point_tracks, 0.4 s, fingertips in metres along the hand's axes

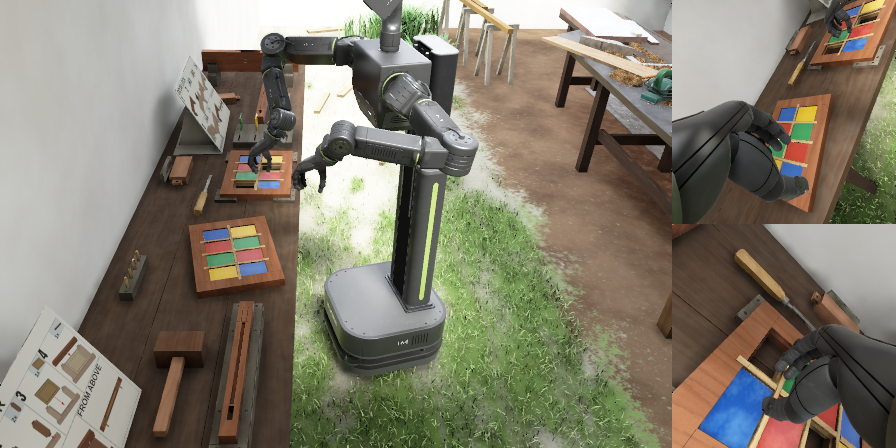R -262 -191 2069, 8 83 56, -100 8 2, 29, tips 13 18 104, 18 59 105, 4 59 105, -11 61 102, -23 59 92. L -66 -102 1609, -2 83 56, 87 29 -39, 39, tips 13 -14 105, 17 -65 106, 3 -65 105, -11 -66 102, -23 -68 92. Base. Camera 1076, 2 -83 -55
0: (255.5, 138.0, 2.002)
1: (267.6, 168.3, 2.068)
2: (253.8, 169.5, 2.070)
3 thumb: (0.013, 0.018, 0.104)
4 index: (0.018, 0.059, 0.105)
5 middle: (0.004, 0.059, 0.105)
6 ring: (-0.011, 0.061, 0.102)
7 little: (-0.023, 0.059, 0.092)
10: (310.9, 146.2, 1.542)
11: (320.3, 188.6, 1.597)
12: (301.8, 182.9, 1.621)
13 thumb: (0.013, -0.014, 0.105)
14 index: (0.017, -0.065, 0.106)
15 middle: (0.003, -0.065, 0.105)
16 ring: (-0.011, -0.066, 0.102)
17 little: (-0.023, -0.068, 0.092)
base: (0.000, 0.000, 0.000)

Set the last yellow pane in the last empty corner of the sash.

0: (254.5, 116.2, 2.069)
1: (264.5, 146.4, 2.136)
2: (253.4, 147.2, 2.136)
3 thumb: (0.013, 0.023, 0.104)
4 index: (0.018, 0.055, 0.105)
5 middle: (0.004, 0.057, 0.105)
6 ring: (-0.011, 0.057, 0.102)
7 little: (-0.023, 0.058, 0.092)
10: (310.9, 146.1, 1.542)
11: (320.3, 188.5, 1.597)
12: (301.8, 182.8, 1.621)
13 thumb: (0.013, -0.013, 0.105)
16 ring: (-0.010, -0.066, 0.102)
